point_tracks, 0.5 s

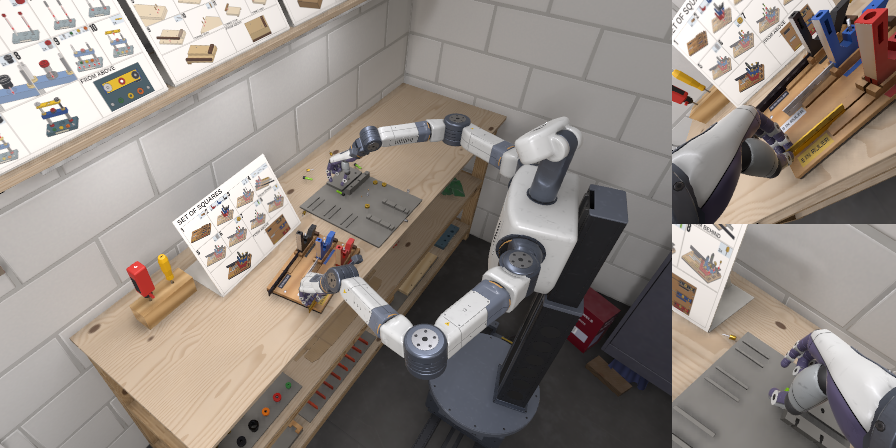R 3 -166 1819, -11 85 51, -89 -31 32, 20, tips 15 22 124, 15 71 125, 6 44 74, -10 40 66, -21 39 59. L -62 230 1486, -3 70 71, 80 44 -41, 0, tips 15 -41 124, 21 -55 126, 4 -53 125, -12 -50 121, -28 -50 109. Base. Camera 1253, -1 -72 -70
0: (339.4, 150.8, 1.758)
1: (340.4, 181.4, 1.813)
2: (331.1, 178.4, 1.826)
3: (0.015, 0.022, 0.124)
4: (0.015, 0.071, 0.125)
5: (0.006, 0.044, 0.074)
6: (-0.010, 0.040, 0.066)
7: (-0.021, 0.039, 0.059)
10: (315.1, 272.4, 1.401)
11: (317.7, 298.0, 1.482)
12: (312.7, 294.8, 1.490)
13: (0.015, -0.041, 0.124)
14: (0.021, -0.055, 0.126)
15: (0.004, -0.053, 0.125)
16: (-0.012, -0.050, 0.121)
17: (-0.028, -0.050, 0.109)
base: (0.000, 0.000, 0.000)

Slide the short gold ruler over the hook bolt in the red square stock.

0: (339.4, 150.9, 1.758)
1: (340.4, 181.4, 1.813)
2: (331.1, 178.4, 1.826)
3: (0.015, 0.021, 0.124)
10: (320.4, 265.6, 1.423)
11: (323.1, 290.7, 1.506)
12: (318.1, 287.5, 1.514)
13: (0.015, -0.050, 0.121)
14: (0.021, -0.046, 0.123)
15: (0.004, -0.051, 0.124)
16: (-0.013, -0.050, 0.121)
17: (-0.028, -0.051, 0.109)
